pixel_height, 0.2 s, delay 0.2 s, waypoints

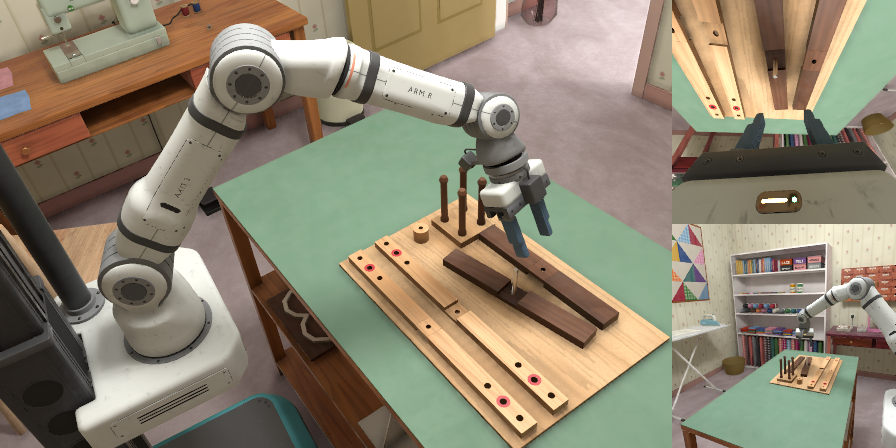R 229 714 730, 29 91 -31, 73 0 68, 56. Base. Camera 873, -9 65 75, 99 14 0

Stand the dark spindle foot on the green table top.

R536269108500502500500 B500500500
